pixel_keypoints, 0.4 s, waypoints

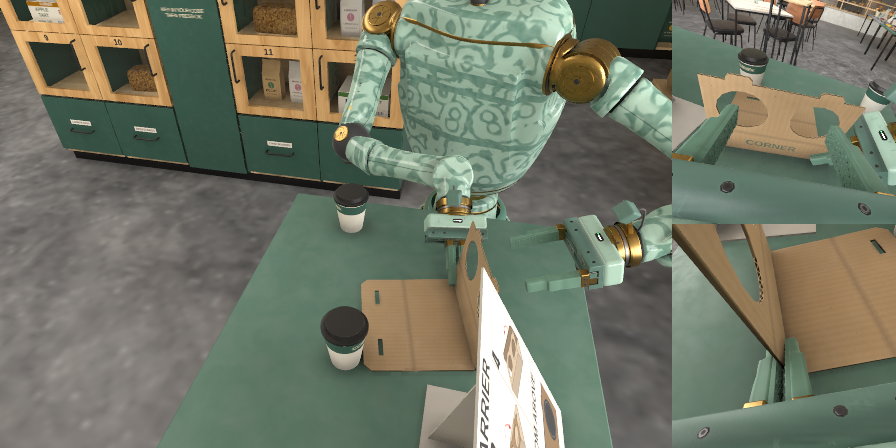R 225 103 889, -3 96 -28, -100 -3 1, 5. L 294 59 742, -96 20 21, 4 -63 78, 86. Base. Camera 666, -3 -77 -63

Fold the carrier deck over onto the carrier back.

R615490500626582500610581500 L736579562654546534668617539 B500500500
